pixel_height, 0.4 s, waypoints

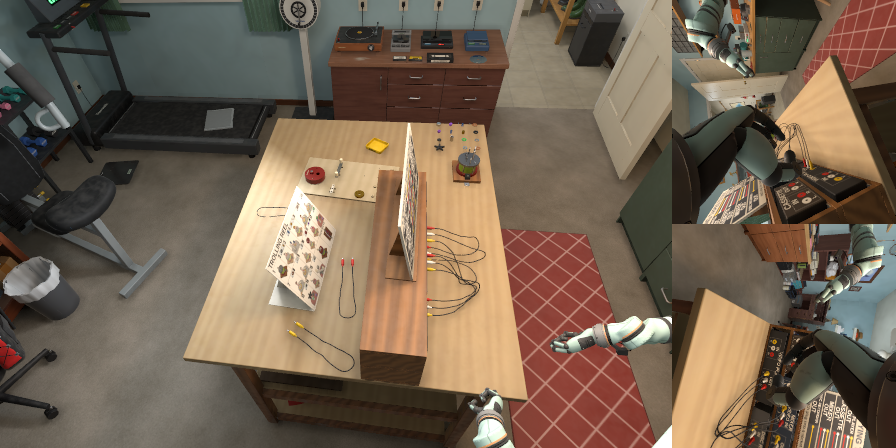R 598 1196 532, -36 71 61, -85 1 -52, 10, tips 15 24 91, 14 56 92, 5 37 62. L 324 1195 366, -37 71 60, -85 0 -53, 10, tips 15 -24 90, 14 -56 92, 6 -37 62. Base. Camera 1413, -5 76 65, 100 6 0

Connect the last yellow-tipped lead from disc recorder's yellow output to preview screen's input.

R554340220501500500501t500500500i500501499m500500500 L475398218499500500500t500500500i500499500m500500500 B530595453
